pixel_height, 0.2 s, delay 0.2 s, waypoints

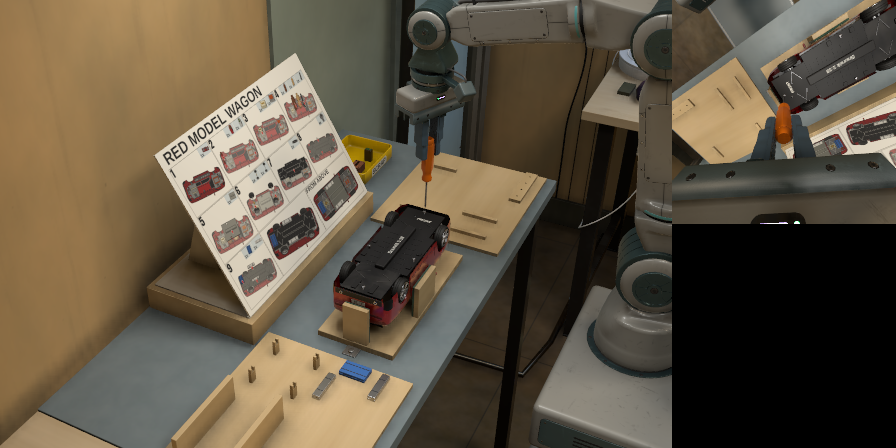R 143 752 1311, 0 100 1, -81 0 -59, 17. Camera 983, -1 57 82, 100 2 0

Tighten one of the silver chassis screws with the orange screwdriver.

R426151225500500500483
